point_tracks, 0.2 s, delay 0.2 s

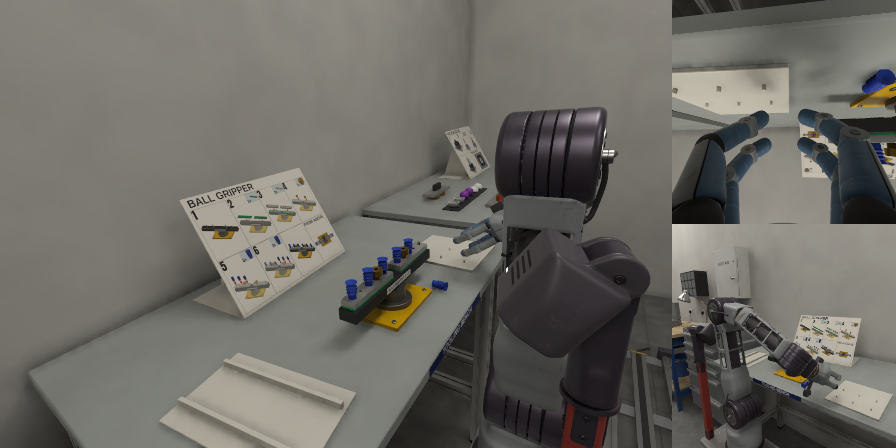R 334 48 899, -57 43 70, -65 28 -71, 31, tips 18 -24 146, 18 24 147, -18 24 146, -18 -23 146. Base. Camera 424, -8 -95 -30
0: (508.1, 221.3, 0.815)
1: (469.0, 238.6, 0.917)
2: (461.3, 245.0, 0.881)
3: (0.018, -0.024, 0.146)
4: (0.018, 0.024, 0.147)
5: (-0.018, 0.024, 0.146)
6: (-0.018, -0.023, 0.146)
base: (0.000, 0.000, 0.000)

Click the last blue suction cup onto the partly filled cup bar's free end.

0: (508.1, 221.3, 0.815)
1: (469.0, 238.5, 0.916)
2: (461.3, 245.0, 0.880)
5: (-0.018, 0.023, 0.146)
6: (-0.018, -0.023, 0.147)
base: (-0.001, 0.094, 0.000)
